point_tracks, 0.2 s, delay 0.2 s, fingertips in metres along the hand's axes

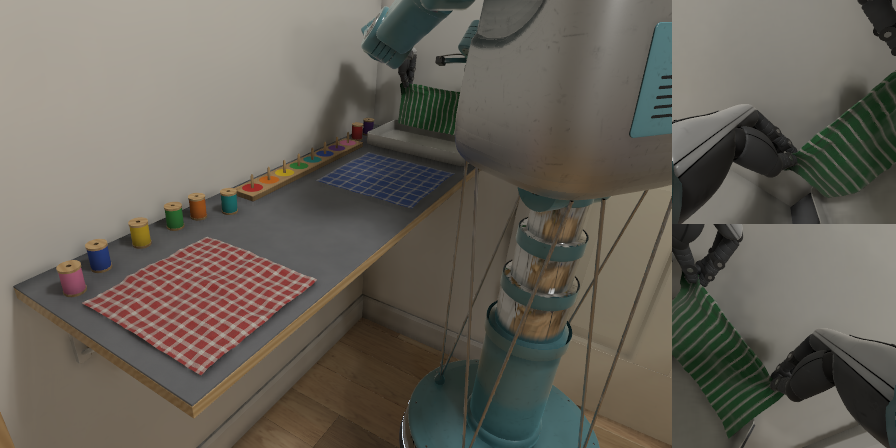R 372 -356 1328, 16 70 70, 32 -70 64, 0, tips 15 37 124, 21 46 124, 5 44 124. L 207 -412 1425, 17 70 69, -53 66 -54, 0, tips 15 -38 124, 22 -48 125, 4 -44 124. Base. Camera 461, 3 -88 -47
0: (474.7, 48.6, 1.245)
1: (472.4, 92.8, 1.322)
2: (473.5, 88.8, 1.335)
3 thumb: (0.015, 0.037, 0.124)
4 index: (0.021, 0.046, 0.124)
5 middle: (0.005, 0.044, 0.124)
10: (403.8, 40.9, 1.342)
11: (405.1, 82.4, 1.420)
12: (408.2, 78.9, 1.430)
13 thumb: (0.015, -0.038, 0.124)
14 index: (0.022, -0.048, 0.125)
15 middle: (0.004, -0.044, 0.124)
base: (0.000, 0.000, 0.000)

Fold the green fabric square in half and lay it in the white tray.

0: (475.1, 50.5, 1.250)
1: (472.9, 94.4, 1.327)
2: (474.0, 90.5, 1.340)
3 thumb: (0.020, 0.072, 0.106)
4 index: (0.017, 0.023, 0.111)
5 middle: (0.005, 0.035, 0.118)
10: (404.2, 42.3, 1.348)
11: (405.3, 83.5, 1.426)
12: (408.5, 80.0, 1.436)
13 thumb: (0.020, -0.072, 0.106)
14 index: (0.017, -0.024, 0.111)
15 middle: (0.006, -0.034, 0.118)
